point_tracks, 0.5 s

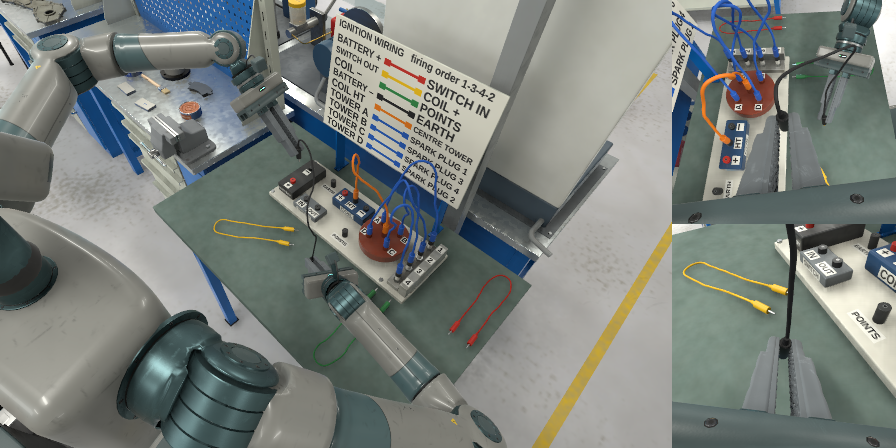R -65 105 1106, -36 -25 90, 93 -12 34, 11. L -97 -179 971, 53 77 36, -59 63 -50, 11. Base. Camera 1005, 1 -61 -80
0: (326.1, 278.2, 0.998)
1: (305.4, 262.5, 1.101)
2: (316.4, 260.7, 1.111)
10: (264.4, 103.6, 0.929)
11: (289.8, 151.3, 0.964)
12: (298.2, 144.2, 0.979)
base: (0.000, 0.000, 0.000)

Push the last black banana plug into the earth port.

0: (324.2, 224.6, 1.041)
1: (315.6, 216.3, 1.156)
2: (322.6, 216.4, 1.159)
10: (269.4, 104.8, 1.050)
11: (298.7, 140.8, 1.103)
12: (301.4, 136.1, 1.115)
